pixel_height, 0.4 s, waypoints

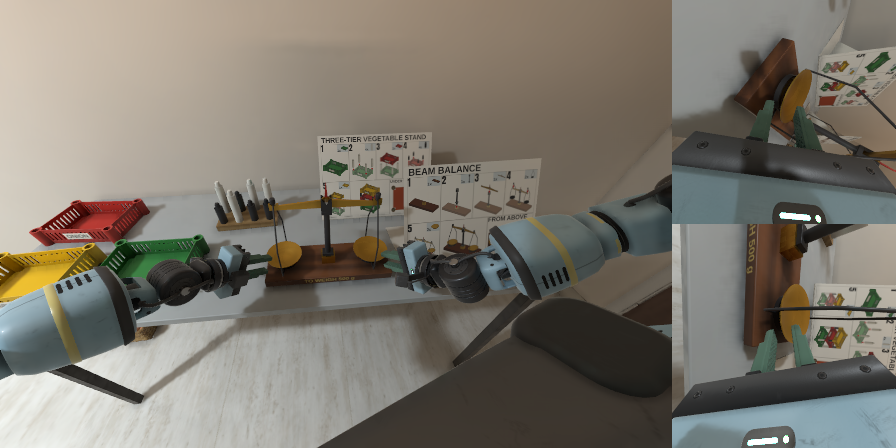R 141 473 394, -48 55 68, -31 -83 46, 22. L -190 473 377, 54 55 63, 35 -83 43, 29. Base. Camera 552, 0 66 75, 100 0 0

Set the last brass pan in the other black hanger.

R401249145500501500547 L247255143500500500541 B500500500
